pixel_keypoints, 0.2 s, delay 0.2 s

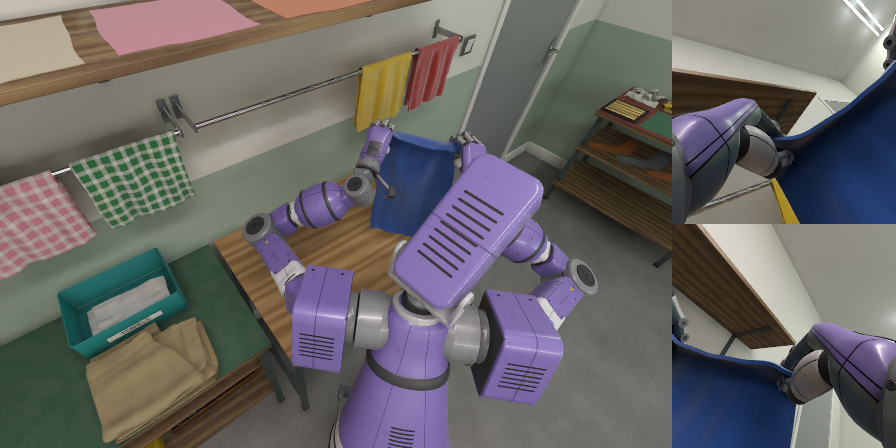R 326 -222 914, -17 -58 79, 10 -81 -57, 0, tips 15 48 120, 20 58 126, 5 57 125, -12 51 121. L 151 -266 948, 32 -52 79, -15 80 58, 0, tips 19 -48 121, 21 -60 126, 5 -51 123, -13 -51 122. Base. Camera 1052, 2 -66 -75

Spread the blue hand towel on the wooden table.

R634400509612387517614376519t505525486i500476489m500489495r500500500 L541365529551361531554351533t501475485i499525489m500506497 B500500500
